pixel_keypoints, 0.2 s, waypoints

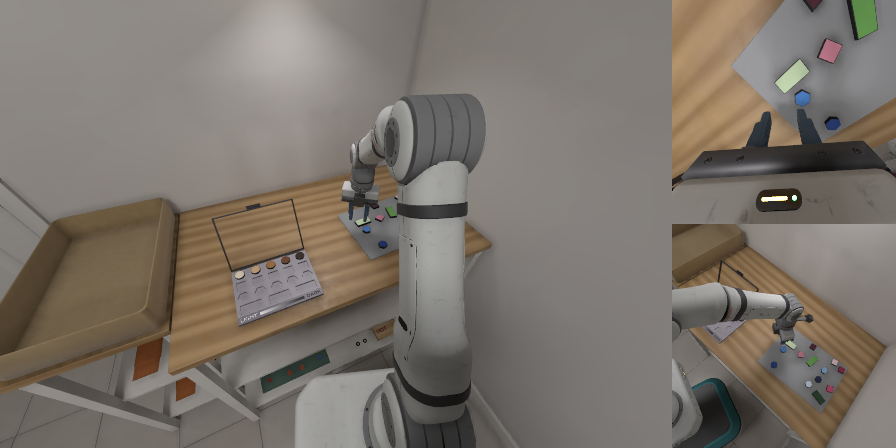R 74 -25 803, -2 73 69, 98 14 -13, 37. Base. Camera 1408, 0 -73 -69

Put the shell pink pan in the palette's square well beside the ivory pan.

R535432545524473545539478537 B500500500
